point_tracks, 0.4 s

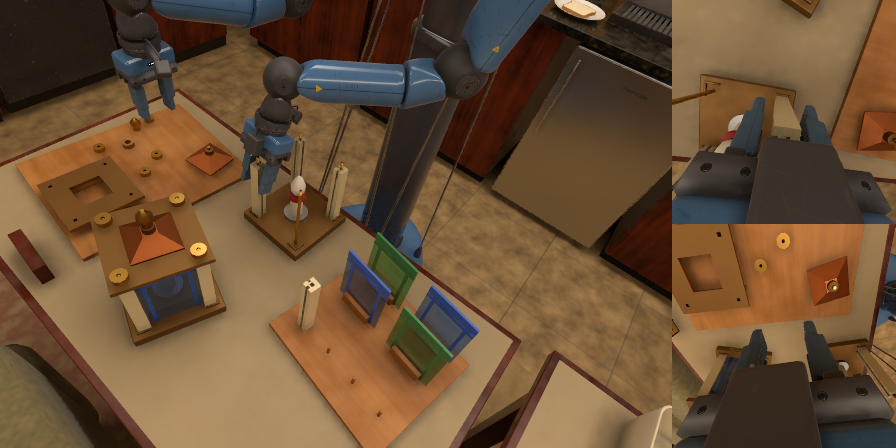R -360 -234 833, -13 62 77, 65 -53 54, 45. L -166 -90 870, -33 76 57, -74 -58 35, 44. Base. Camera 765, 13 -62 -77
0: (141.6, 49.5, 0.740)
1: (140.6, 112.4, 0.816)
2: (169.6, 100.0, 0.851)
10: (269.3, 129.1, 0.802)
11: (245.5, 171.6, 0.881)
12: (266.0, 188.2, 0.859)
base: (0.000, 0.000, 0.000)

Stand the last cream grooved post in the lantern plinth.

0: (141.6, 49.5, 0.740)
1: (140.6, 112.4, 0.815)
2: (169.6, 100.0, 0.851)
10: (269.3, 119.7, 0.785)
11: (244.9, 163.9, 0.864)
12: (265.8, 180.7, 0.842)
